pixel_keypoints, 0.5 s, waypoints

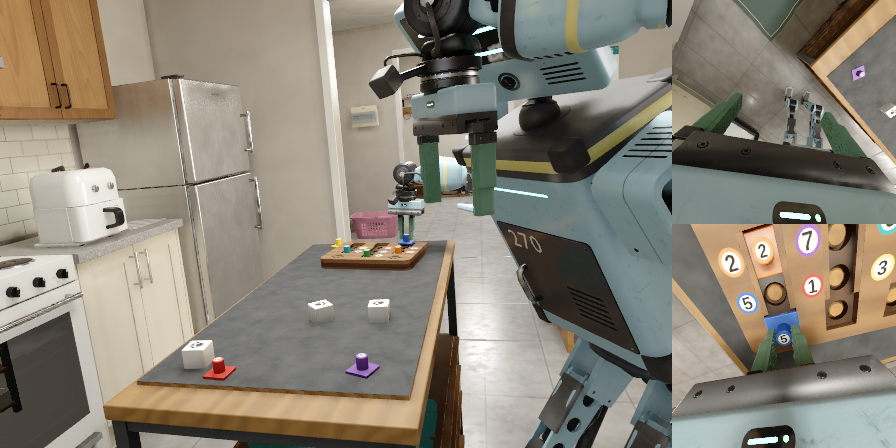R 234 38 1654, 4 98 21, -91 -5 41, 21. L 137 -30 570, 10 98 18, -26 -15 95, 110. Base. Camera 1275, -10 -98 -18

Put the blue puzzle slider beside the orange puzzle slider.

R569467502574521503565520500
